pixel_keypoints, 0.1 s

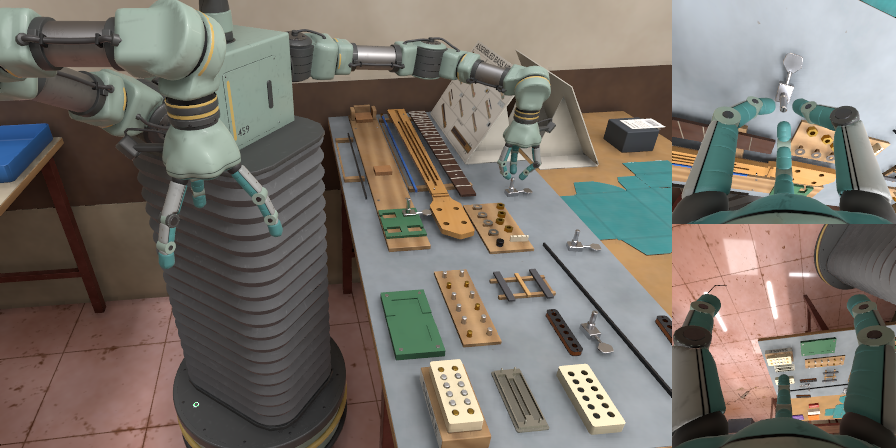R -163 3 682, 2 84 55, 55 -47 69, 142, tips 0 -82 147, 71 41 147, -71 41 147. L 480 -137 1367, 2 83 55, 79 32 -51, 25, tips 0 20 146, 18 -10 147, -18 -10 147. Base. Camera 709, -2 -84 -55

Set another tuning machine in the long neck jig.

R363379500332548500418463500 L683368506682433507669427504t500500500i501499500m500500500 B500500500
